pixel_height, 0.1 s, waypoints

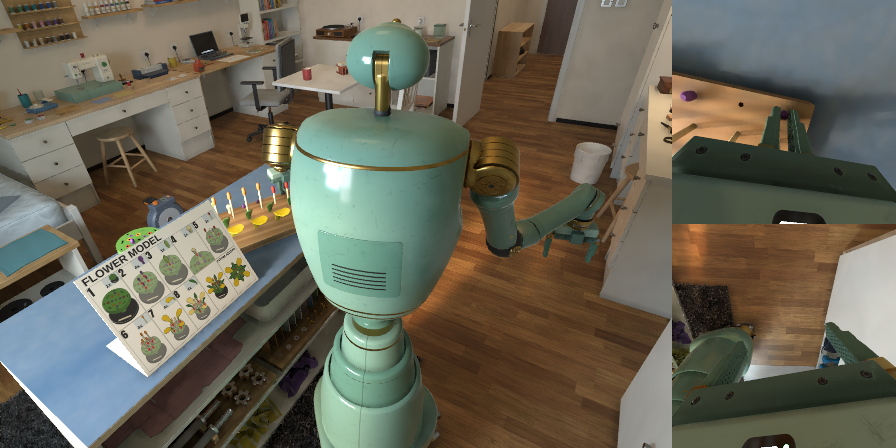R 687 834 973, 1 100 0, 95 -1 -30, 110. L -270 831 1465, -9 98 16, 84 -1 54, 11. Base. Camera 876, -3 57 82, 100 5 0

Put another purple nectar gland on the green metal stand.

R565254043499500500500 L282186064499500500489 B500500499
